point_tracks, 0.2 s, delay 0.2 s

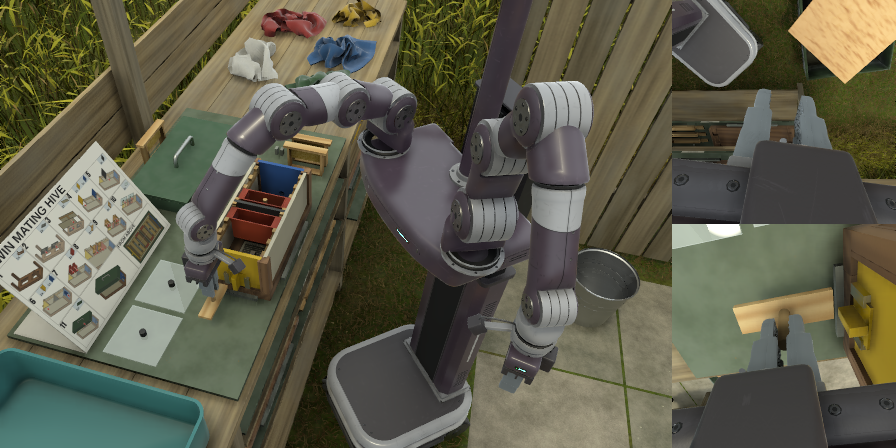R -290 148 1260, -5 68 73, 26 -70 67, 11. L 309 271 968, -2 69 73, -44 65 -62, 24. Base. Camera 1151, 3 -68 -73
0: (202.4, 253.8, 1.172)
1: (206.4, 292.4, 1.250)
2: (212.0, 282.1, 1.270)
10: (528.7, 340.3, 0.880)
11: (506.8, 386.6, 0.954)
12: (512.8, 366.2, 0.981)
base: (0.000, 0.000, 0.000)

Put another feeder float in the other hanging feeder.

0: (202.3, 214.9, 1.099)
1: (208.5, 256.8, 1.180)
2: (211.3, 249.8, 1.194)
10: (528.9, 340.0, 0.881)
11: (506.9, 386.4, 0.954)
12: (513.0, 366.0, 0.981)
